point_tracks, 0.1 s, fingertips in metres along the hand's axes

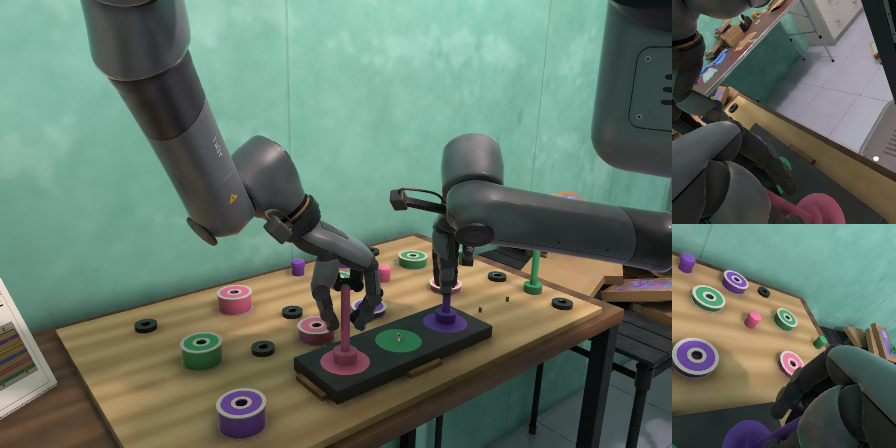R 162 86 870, 1 95 31, 13 -31 94, 17, tips 17 30 123, 25 64 124, 6 64 125, -13 40 66. L 12 122 759, -1 95 31, -96 8 -28, 17, tips 17 -30 124, 25 -64 124, 6 -64 125, -13 -40 66. Camera 447, 0 -95 -31
0: (448.9, 202.9, 0.833)
1: (445.1, 285.8, 0.853)
2: (443.8, 275.7, 0.888)
3 thumb: (0.017, 0.030, 0.123)
4 index: (0.025, 0.064, 0.124)
5 middle: (0.006, 0.064, 0.125)
6 ring: (-0.013, 0.040, 0.066)
10: (346.1, 229.1, 0.722)
11: (330.9, 318.9, 0.753)
12: (358.2, 315.3, 0.764)
13 thumb: (0.017, -0.030, 0.124)
14 index: (0.025, -0.064, 0.124)
15 middle: (0.006, -0.064, 0.125)
16 ring: (-0.013, -0.040, 0.066)

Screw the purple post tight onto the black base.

0: (450.5, 202.6, 0.831)
1: (452.8, 285.3, 0.852)
2: (438.8, 275.8, 0.885)
3 thumb: (0.016, 0.030, 0.123)
10: (347.2, 228.4, 0.721)
11: (335.9, 321.1, 0.746)
12: (356.3, 311.9, 0.771)
15 middle: (0.006, -0.063, 0.125)
